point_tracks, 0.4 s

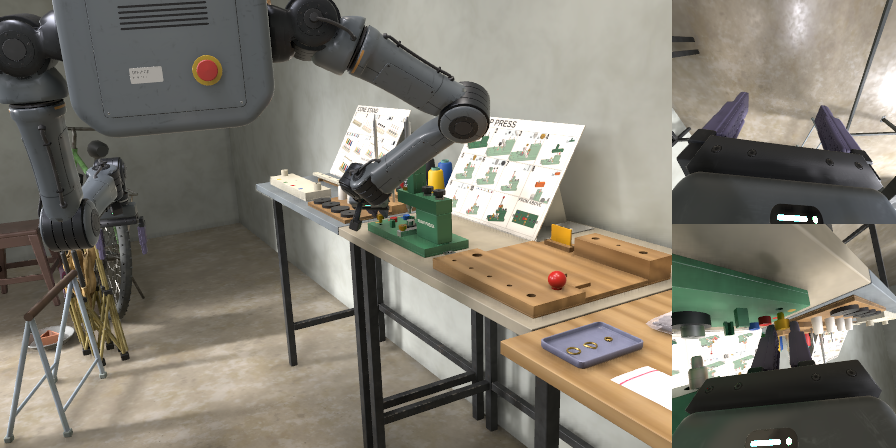R 118 -34 1647, 33 33 88, -93 -3 36, 18. L -549 70 1588, 7 96 26, -98 12 -16, 94. Base. Camera 1268, -7 -96 -26
0: (366.5, 193.6, 1.541)
1: (386.1, 210.6, 1.640)
2: (372.3, 210.2, 1.654)
10: (114.9, 205.2, 1.557)
11: (99.6, 253.0, 1.579)
12: (145.3, 247.5, 1.597)
base: (0.000, 0.000, 0.000)

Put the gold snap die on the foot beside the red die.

0: (367.0, 197.9, 1.542)
1: (383.6, 213.8, 1.645)
2: (376.2, 213.6, 1.652)
10: (114.8, 205.2, 1.557)
11: (99.6, 253.0, 1.579)
12: (145.2, 247.5, 1.597)
